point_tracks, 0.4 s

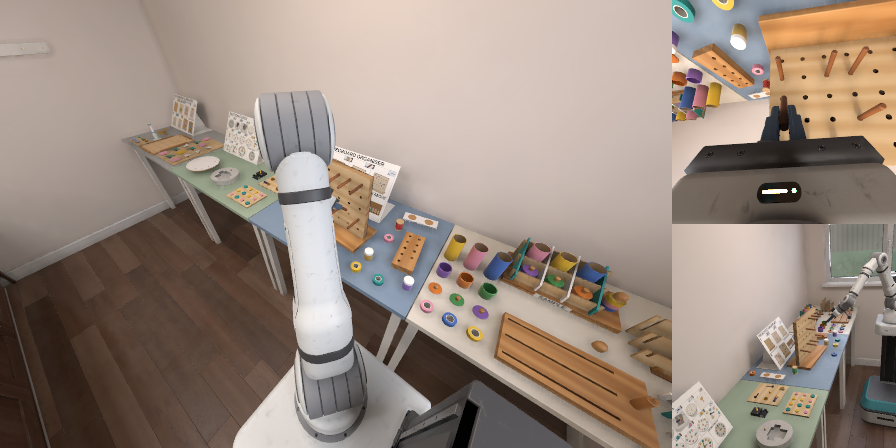R 4 -70 851, 54 21 82, -69 -45 57, 11. Base. Head -51 42. Camera 790, 0 -74 -67
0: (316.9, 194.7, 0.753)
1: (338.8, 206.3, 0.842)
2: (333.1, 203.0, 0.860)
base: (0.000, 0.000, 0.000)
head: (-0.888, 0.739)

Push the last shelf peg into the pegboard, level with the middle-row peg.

0: (284.6, 197.1, 0.805)
1: (310.6, 199.5, 0.891)
2: (307.5, 197.5, 0.902)
